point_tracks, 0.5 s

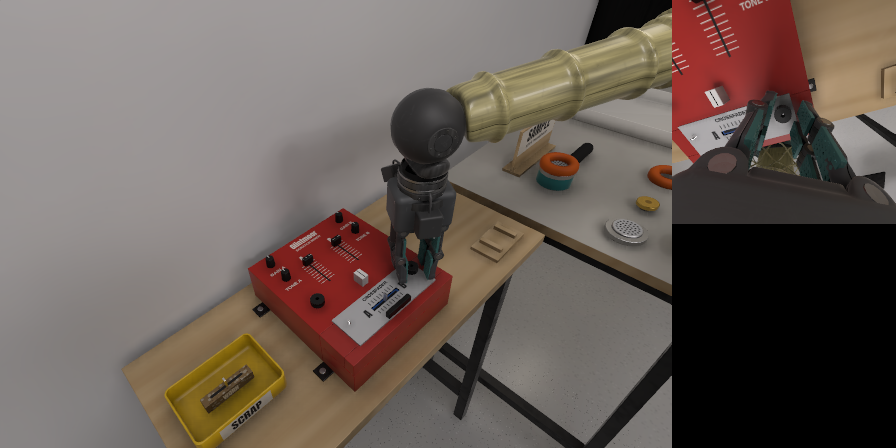R 120 59 636, 5 75 66, 99 -14 8, 30. Camera 564, -6 -75 -65
0: (418.8, 199.7, 0.557)
1: (396.5, 263.3, 0.634)
2: (428.2, 258.6, 0.638)

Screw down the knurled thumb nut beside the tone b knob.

0: (418.6, 199.9, 0.557)
1: (408.2, 267.2, 0.627)
2: (416.7, 255.3, 0.644)
